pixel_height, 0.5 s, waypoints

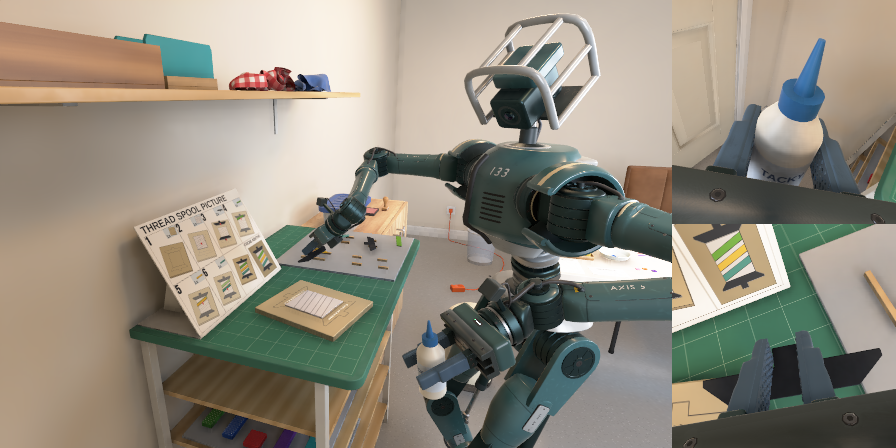R -83 448 1138, -62 70 36, 49 -2 87, 21. L 119 378 486, -90 38 -23, -25 0 97, 38. Base. Camera 550, 0 31 95, 100 0 0

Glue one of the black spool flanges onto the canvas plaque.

R292270078500506501479 L418368172500500500490 B500500500
